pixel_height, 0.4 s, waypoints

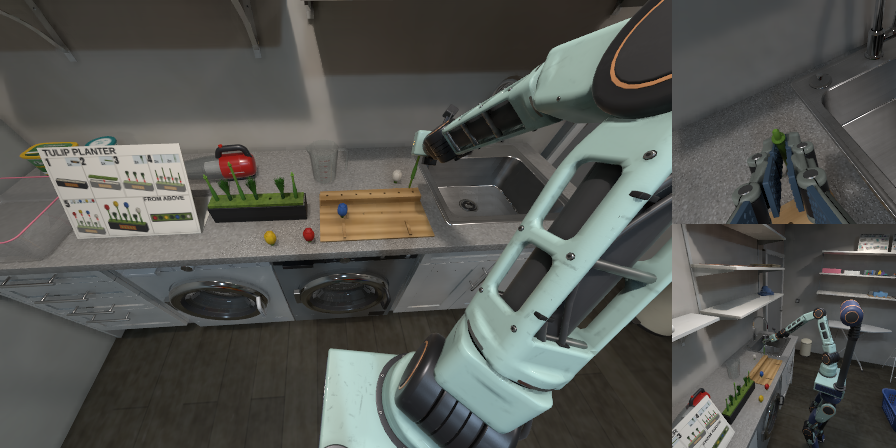R 279 413 669, 17 55 82, 98 0 -20, 7. Base. Camera 651, 0 77 64, 100 0 0

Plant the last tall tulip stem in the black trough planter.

R380139268504477500493 B500500500
